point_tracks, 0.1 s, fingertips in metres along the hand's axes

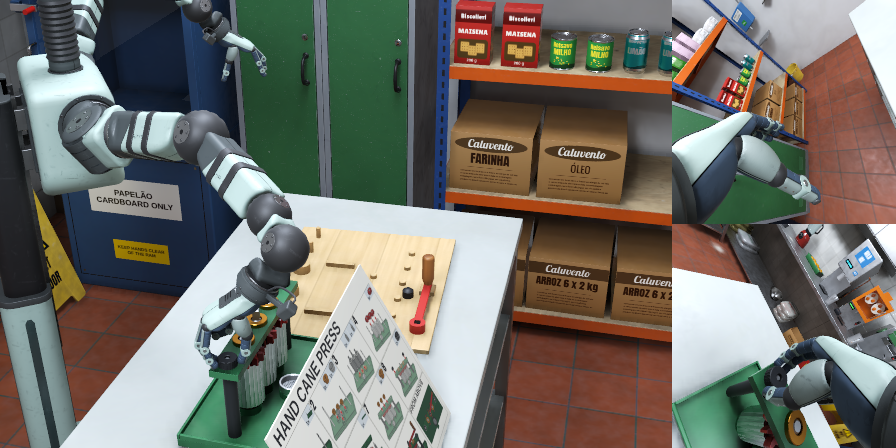R -164 203 1442, 2 89 46, -100 6 -6, 28, tips 12 18 105, 20 58 105, 5 58 105, -8 34 48. L -225 -364 2337, 2 88 47, -93 19 -31, 81, tips 13 10 103, 18 -89 104, 3 -89 105, -11 -90 102. Base. Camera 1013, -3 -88 -47
0: (219.6, 289.4, 1.387)
1: (241.8, 356.3, 1.443)
2: (210.1, 358.4, 1.441)
3 thumb: (0.012, 0.018, 0.105)
4 index: (0.020, 0.058, 0.105)
5 middle: (0.005, 0.058, 0.105)
6 ring: (-0.008, 0.034, 0.048)
10: (239.4, 26.0, 2.281)
11: (223.0, 77.0, 2.322)
12: (262.6, 71.2, 2.353)
13 thumb: (0.013, 0.010, 0.103)
14 index: (0.018, -0.089, 0.104)
15 middle: (0.003, -0.089, 0.105)
16 ring: (-0.011, -0.090, 0.102)
base: (0.000, 0.000, 0.000)

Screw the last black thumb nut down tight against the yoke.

0: (219.7, 288.3, 1.387)
1: (242.8, 351.2, 1.453)
2: (209.5, 361.4, 1.432)
3 thumb: (0.013, 0.014, 0.105)
4 index: (0.020, 0.064, 0.105)
5 middle: (0.005, 0.063, 0.105)
6 ring: (-0.008, 0.035, 0.049)
10: (239.5, 26.1, 2.283)
11: (223.0, 77.1, 2.324)
12: (262.6, 71.3, 2.355)
